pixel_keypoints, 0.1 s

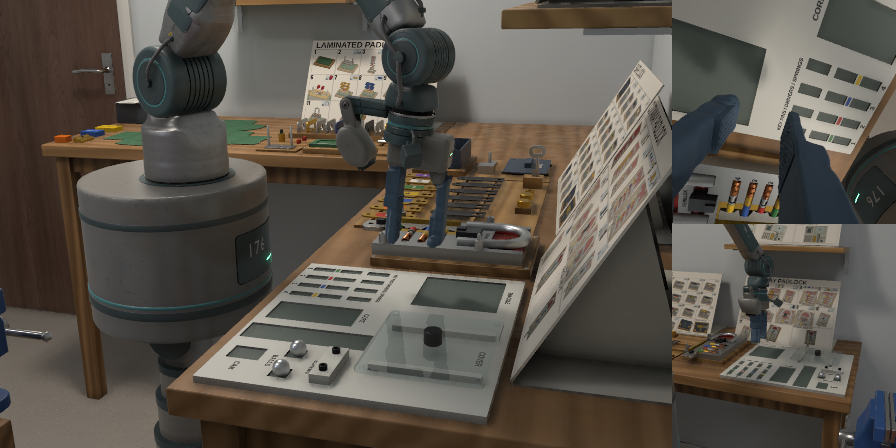R 88 13 1115, -8 94 32, -95 -18 27, 44. Base. Camera 423, -3 -96 -29

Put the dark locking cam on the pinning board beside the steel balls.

R587381537600505536558495536 B500500500
